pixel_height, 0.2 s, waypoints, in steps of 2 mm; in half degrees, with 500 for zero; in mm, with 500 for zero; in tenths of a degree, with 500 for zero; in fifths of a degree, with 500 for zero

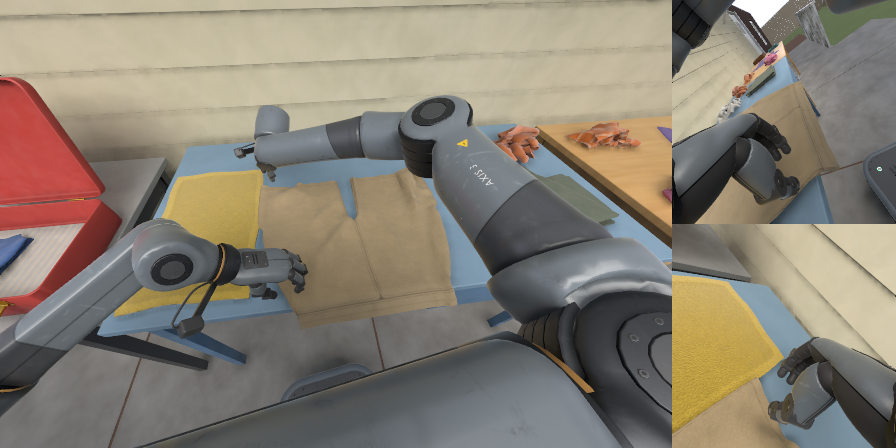R -213 455 568, 0 100 -1, -52 1 86, 35, tips 17 21 123, 26 73 124, 6 73 124, -15 73 121. L -107 448 182, 8 100 3, -92 9 -37, 34, tips 17 -22 123, 26 -72 125, 6 -72 124, -15 -73 121. Base. Head -14 52. Camera 1346, 0 78 62, 100 0 0

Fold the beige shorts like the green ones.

R268177435499503499501t500499500i500500500m500500500r500500500 L286293437500500500501t500500500i500500500m500500500r500500500 B500500500
